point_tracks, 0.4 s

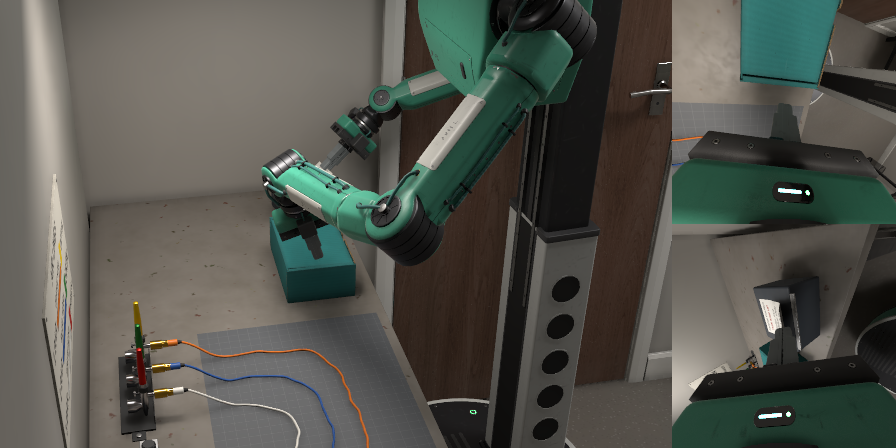R -22 -141 2350, -68 73 4, 59 52 61, 0. L -39 56 1947, 26 73 63, 94 -35 1, 0. Base. Camera 1966, 1 -87 -49
0: (359.6, 128.9, 2.345)
1: (323.3, 162.8, 2.344)
2: (328.3, 167.4, 2.356)
10: (298.6, 206.7, 1.871)
11: (320.4, 248.9, 1.947)
12: (311.1, 252.4, 1.947)
base: (0.000, 0.000, 0.000)

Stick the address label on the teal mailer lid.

0: (352.1, 108.6, 2.315)
1: (316.3, 143.8, 2.312)
2: (321.4, 148.5, 2.325)
10: (299.0, 206.7, 1.870)
11: (320.7, 248.9, 1.947)
12: (311.4, 252.4, 1.946)
